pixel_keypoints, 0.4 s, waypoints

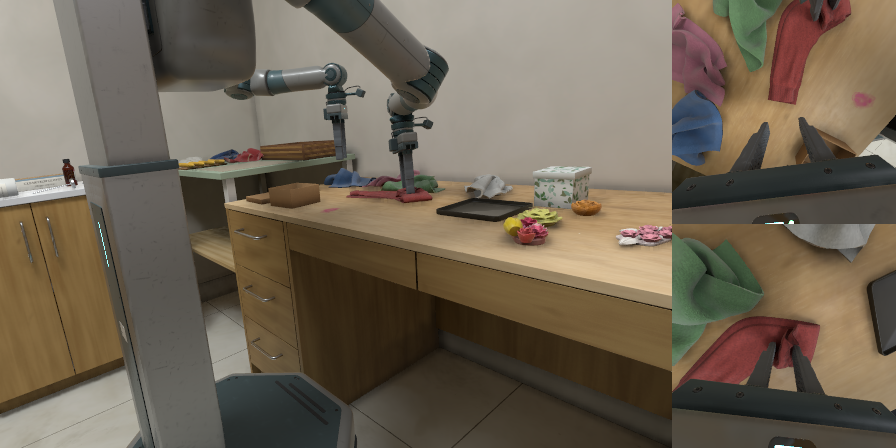R 222 -104 1230, 10 99 8, 9 7 -99, 31. L 19 -233 1365, 9 97 23, -19 24 -95, 54. Base. Camera 962, -9 -97 -23

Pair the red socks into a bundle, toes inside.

R567386499567444513572447505 L501342499502398500506395500 B500500500
